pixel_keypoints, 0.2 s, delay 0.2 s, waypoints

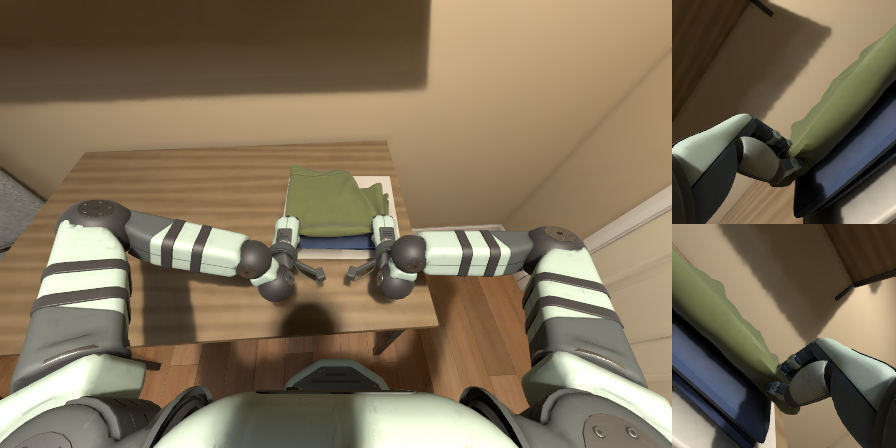R 105 9 660, 1 -3 100, 0 -100 -3, 2, tips 12 26 104, 18 41 105, 3 41 106, -11 40 103. L -105 11 656, 0 -4 100, 1 100 4, 2, tips 13 -26 104, 19 -41 105, 3 -40 107, -11 -39 103. Base. Head 0 55. Camera 1403, 0 -57 -82

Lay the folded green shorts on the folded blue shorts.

R546521494538518495538509495t504532485i497480490m501488493r500499499 L451522494460518495459511495t504467485i496519489m501512493r500501499 B500500500
